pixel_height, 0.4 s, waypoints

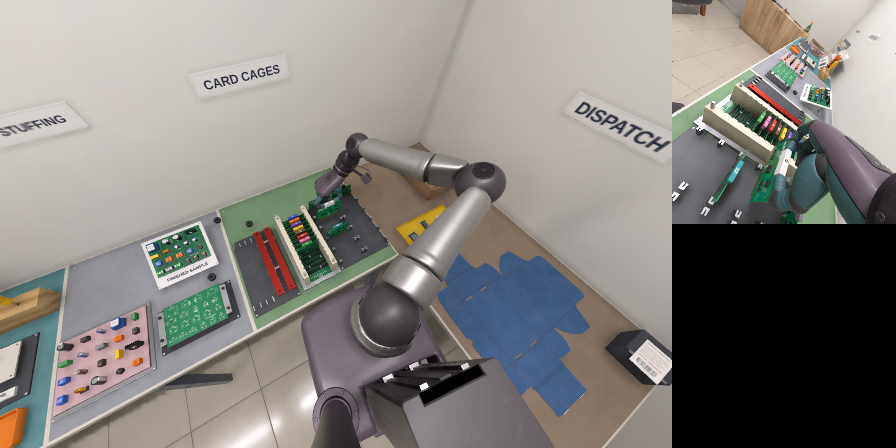R -27 650 512, -1 100 0, -88 -1 -48, 22, tips 17 21 107, 17 71 108, 6 45 63, -10 42 57, -22 41 51. Base. Camera 824, 0 84 55, 100 0 0

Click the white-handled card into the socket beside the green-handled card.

R310229173499500501485t501508498i501492498m500500500r500501499l500501499 B500500500
